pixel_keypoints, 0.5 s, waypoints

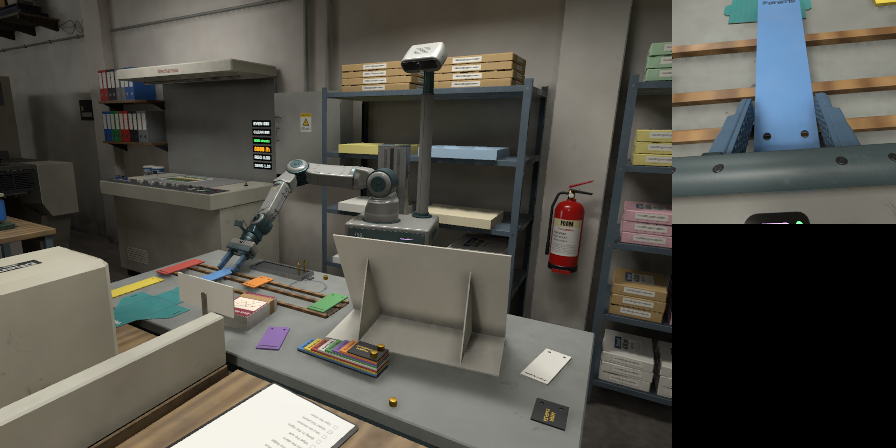R -392 158 1583, -45 70 -56, -84 -13 52, 57. Base. Camera 539, 1 -97 -23

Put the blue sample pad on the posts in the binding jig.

R416520487401558490390552489
